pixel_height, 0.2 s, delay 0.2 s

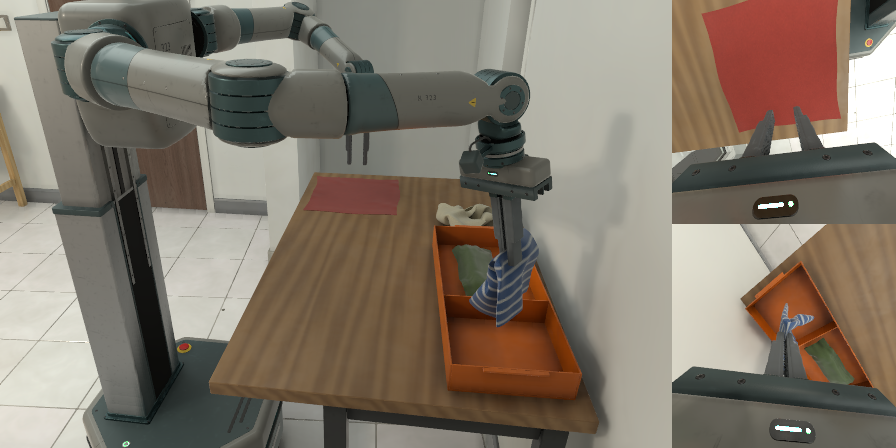R 277 422 722, 21 98 -3, -62 16 77, 3. L 62 543 1513, -1 100 -5, -99 0 14, 36. Base. Camera 625, 0 45 89, 100 1 0

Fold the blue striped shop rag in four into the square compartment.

R511253204507534498497 L356159081 B500500500
